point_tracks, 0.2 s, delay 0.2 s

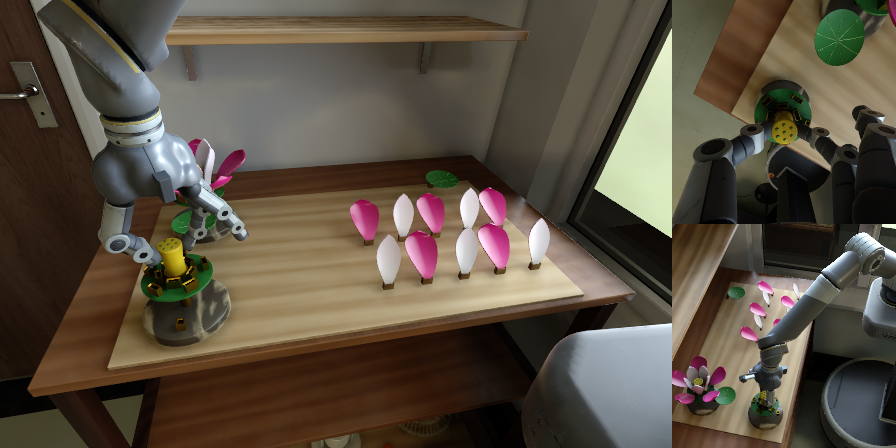R -241 31 530, -9 75 65, 75 -38 54, 28, tips 0 -27 176, 30 98 176, 0 25 178, -30 98 176. Camera 488, 2 -82 -57
0: (147.7, 174.5, 0.451)
1: (151.0, 251.3, 0.517)
2: (184.2, 237.5, 0.543)
3: (0.000, -0.027, 0.176)
4: (0.030, 0.098, 0.176)
5: (0.000, 0.025, 0.178)
6: (-0.030, 0.098, 0.176)

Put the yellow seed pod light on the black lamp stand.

0: (148.1, 177.3, 0.453)
1: (156.5, 251.2, 0.522)
2: (179.6, 241.5, 0.541)
3: (0.000, -0.025, 0.175)
4: (0.030, 0.098, 0.175)
5: (0.000, 0.021, 0.177)
6: (-0.030, 0.098, 0.175)
